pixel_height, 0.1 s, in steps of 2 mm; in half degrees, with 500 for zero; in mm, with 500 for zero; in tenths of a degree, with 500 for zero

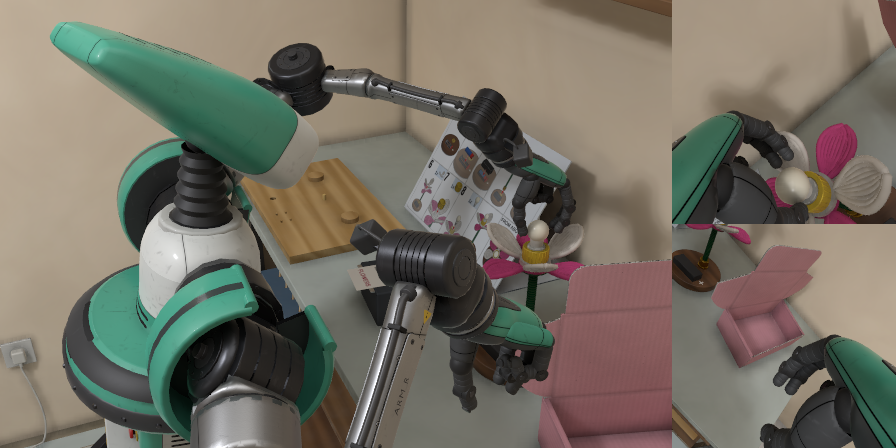R 135 514 592, 0 100 -1, 81 1 59, 37, tips 15 21 124, 24 73 126, 6 73 126, -10 40 66, -21 39 60. L 306 588 1061, 0 100 0, -97 0 -23, 42, tips 15 -18 124, 23 -75 125, 6 -75 125, -10 -40 66, -22 -39 59. Base. Camera 1649, -2 47 88, 100 4 0

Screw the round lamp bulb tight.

R488387568500500500501t500500500i501499500r500500500l500500500 L539225530500500500495t500495500i500504500m500505500r500500500l500499500 B500500500
